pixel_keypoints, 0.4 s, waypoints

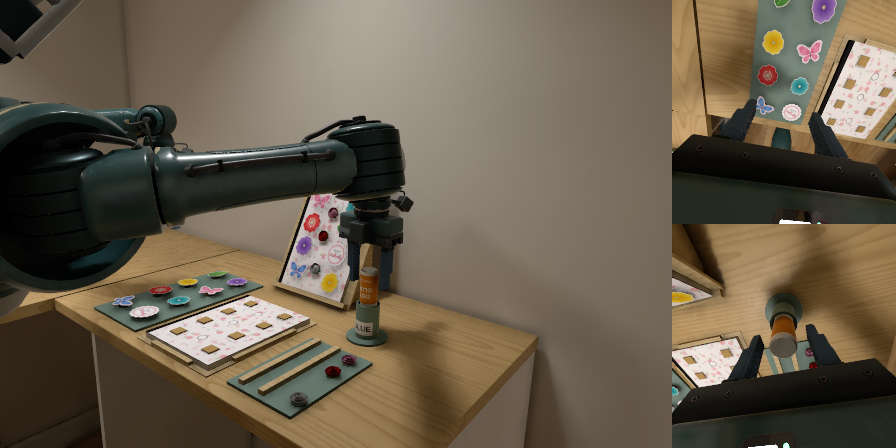R 62 101 913, -2 97 23, 78 16 -61, 58. L -367 -8 1047, -2 97 23, 77 16 -61, 72. Base. Camera 419, 2 -97 -23

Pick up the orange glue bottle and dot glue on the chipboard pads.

R534494503515581503549595503 L324409500 B500500500
